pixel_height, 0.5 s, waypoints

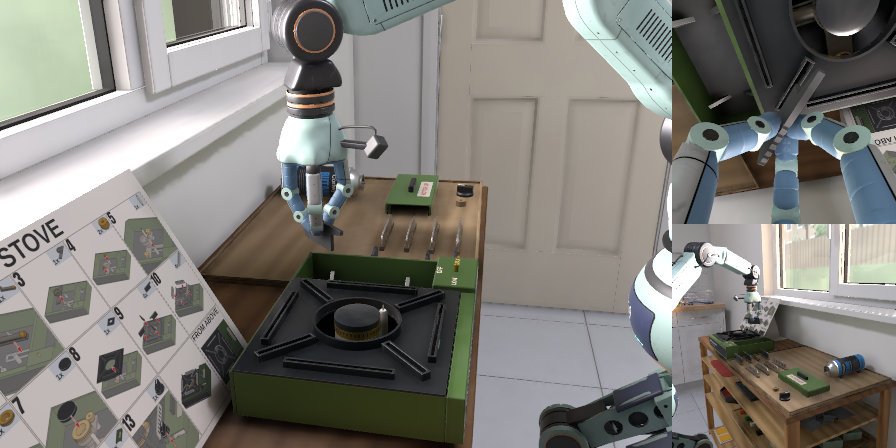R -34 321 815, 1 100 2, -86 2 -51, 0, tips 0 -10 146, 6 4 145, -4 5 145. Base. Camera 497, -1 37 93, 100 3 0

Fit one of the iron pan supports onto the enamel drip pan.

R317222177500500500529t500526483i473484476m527482474 B500514499
